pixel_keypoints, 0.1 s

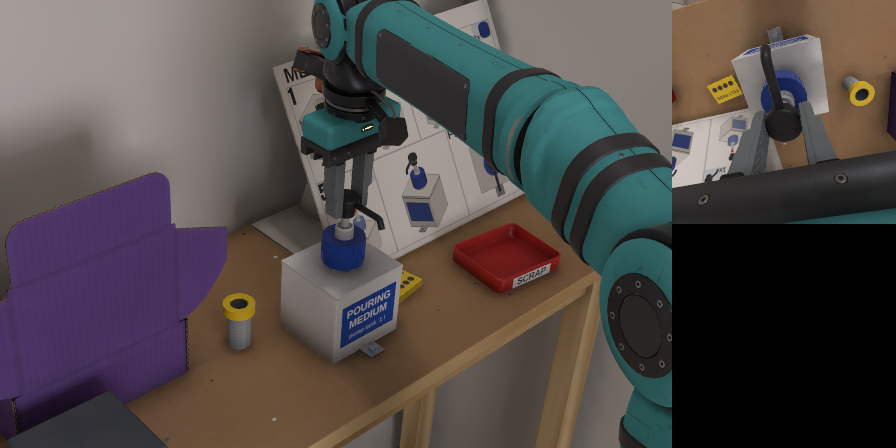R 13 -27 1242, -5 84 54, -74 33 -59, 29. Camera 1639, 5 -84 -54

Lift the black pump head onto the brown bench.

R516319497522450494497464500
